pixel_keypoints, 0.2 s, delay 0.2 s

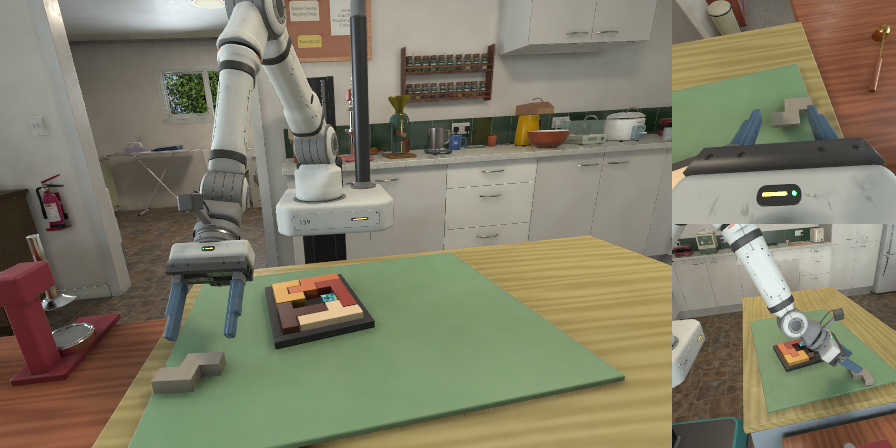R -177 138 434, 4 84 -54, -100 5 0, 66. Camera 312, -5 -96 -29

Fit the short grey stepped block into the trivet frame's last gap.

R379562495395685494337689494
